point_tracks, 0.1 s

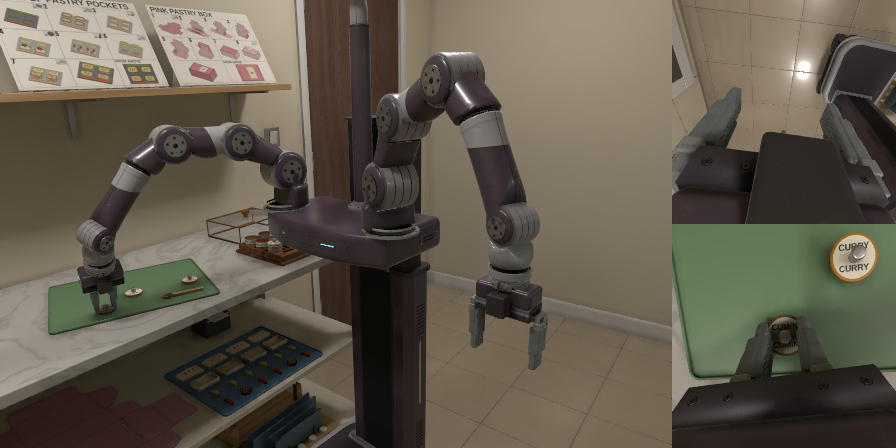R -597 203 1241, -20 78 59, 82 -20 54, 30. L 290 215 827, 4 96 28, -71 -17 69, 94. Base. Camera 542, -4 -96 -27
0: (99.5, 267.8, 1.170)
1: (93.1, 304.5, 1.228)
2: (114.1, 298.8, 1.255)
10: (507.8, 283.3, 0.793)
11: (473.8, 337.0, 0.866)
12: (536.8, 360.0, 0.787)
base: (0.000, 0.000, 0.000)

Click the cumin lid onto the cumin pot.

0: (99.4, 267.6, 1.171)
1: (99.4, 302.6, 1.236)
2: (107.9, 300.3, 1.247)
10: (507.7, 283.2, 0.794)
11: (473.8, 337.0, 0.866)
12: (536.8, 359.9, 0.787)
